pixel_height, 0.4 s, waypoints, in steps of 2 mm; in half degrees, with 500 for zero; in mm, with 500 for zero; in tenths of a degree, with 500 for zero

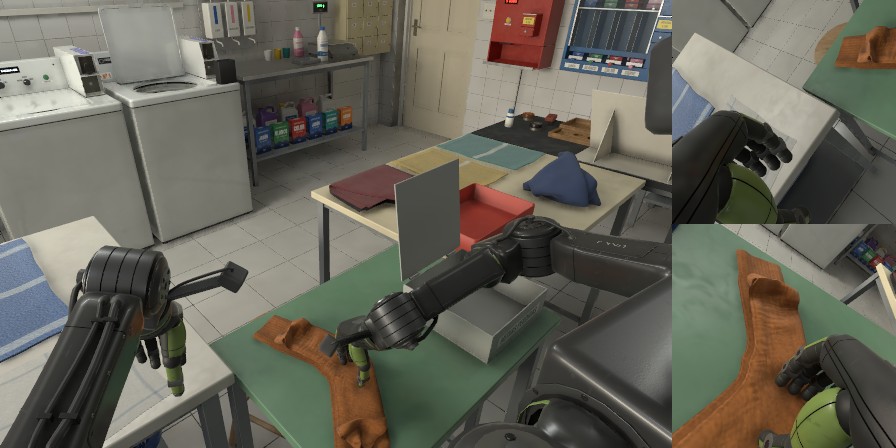R 30 631 581, 0 100 0, -43 0 90, 44, tips 15 17 124, 21 76 125, 4 76 125, -13 77 121, -27 79 109. L -217 468 428, 4 99 -13, 34 -13 -93, 44, tips 15 -17 125, 21 -76 126, 4 -76 125, -13 -77 122, -28 -78 109. Base. Camera 1468, 0 49 87, 100 0 0

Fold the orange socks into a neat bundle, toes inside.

R353369417499500499487t500506500i500491500m500493500r500491500l500491500 L176370500500500500501t500500500m500500500r500500500l500500500 B500500500
